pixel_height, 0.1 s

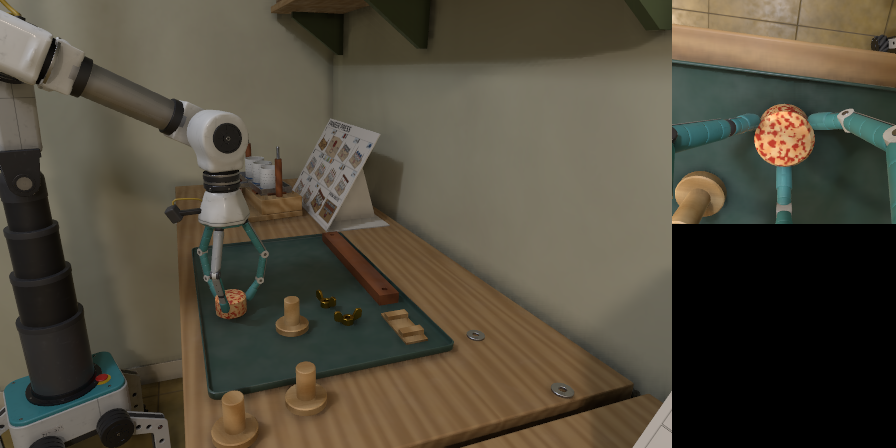R -187 392 737, 0 100 0, 7 0 100, 50, tips 0 -31 199, 27 16 199, -27 16 199. Base. Camera 426, 0 32 95, 100 -1 0

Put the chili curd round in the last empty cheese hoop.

R229291046500500500485t500511498i487492496m514492497 B500500500
